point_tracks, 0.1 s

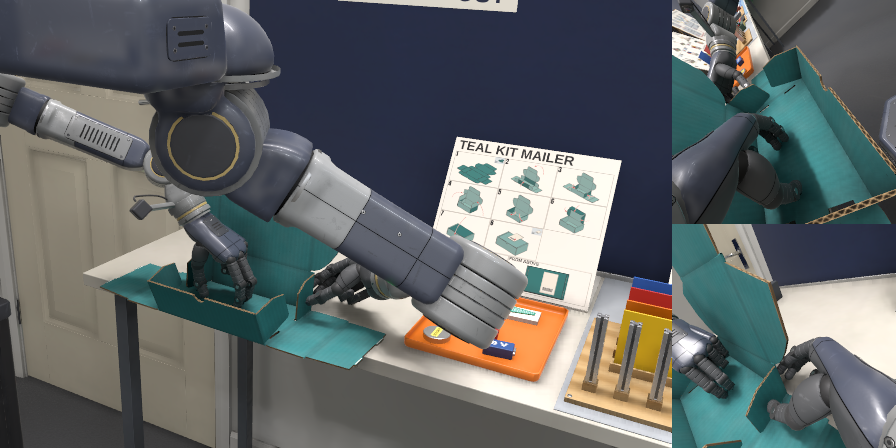R -33 114 1179, -85 46 27, 12 -33 94, 36, tips 15 22 124, 24 72 126, 6 73 125, -10 40 66, -21 40 59. L -198 122 1209, -4 93 37, -91 -18 36, 53, tips 15 -16 124, 24 -87 124, 6 -82 125, -9 -41 64, -21 -40 58. Base. Camera 1344, 5 -94 -33
0: (377.5, 259.8, 1.147)
1: (312.7, 298.8, 1.153)
2: (317.5, 284.9, 1.205)
3: (0.015, 0.022, 0.124)
4: (0.024, 0.072, 0.126)
5: (0.006, 0.073, 0.125)
6: (-0.010, 0.040, 0.066)
7: (-0.021, 0.040, 0.059)
10: (217.2, 229.2, 1.164)
11: (200.9, 289.6, 1.222)
12: (237.5, 298.9, 1.195)
13: (0.015, -0.016, 0.124)
14: (0.024, -0.087, 0.124)
15: (0.006, -0.082, 0.125)
16: (-0.009, -0.041, 0.064)
17: (-0.021, -0.040, 0.058)
base: (0.000, 0.000, 0.000)

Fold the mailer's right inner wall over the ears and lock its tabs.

0: (378.0, 259.8, 1.148)
1: (313.2, 298.7, 1.154)
2: (318.0, 284.8, 1.206)
3: (0.016, 0.021, 0.125)
4: (0.024, 0.073, 0.126)
10: (215.8, 235.9, 1.169)
11: (197.2, 294.4, 1.228)
12: (235.4, 305.5, 1.201)
13: (0.015, -0.011, 0.124)
14: (0.024, -0.083, 0.125)
15: (0.006, -0.083, 0.125)
16: (-0.010, -0.041, 0.064)
17: (-0.021, -0.039, 0.057)
